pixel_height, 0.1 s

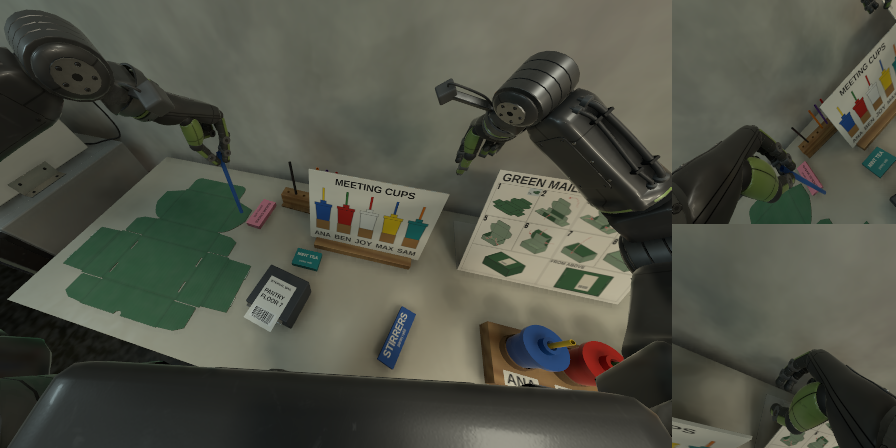R 284 327 403, 1 100 -1, 44 0 90, 24, tips 15 27 124, 24 66 126, 6 67 125, -10 40 66, -21 39 60. L -235 288 376, 0 100 1, -48 1 -87, 0, tips 15 -37 124, 24 -52 126, 6 -53 125, -10 -42 60, -22 -40 55. Base. Head 3 54. Camera 631, 0 81 59, 100 0 0

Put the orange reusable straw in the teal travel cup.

R462163304500500500499t500500500i500500500m500500500r500500500l500500500 L218156343500500500499t500496499i499503499m500502499r500500500l501500500 B512514539
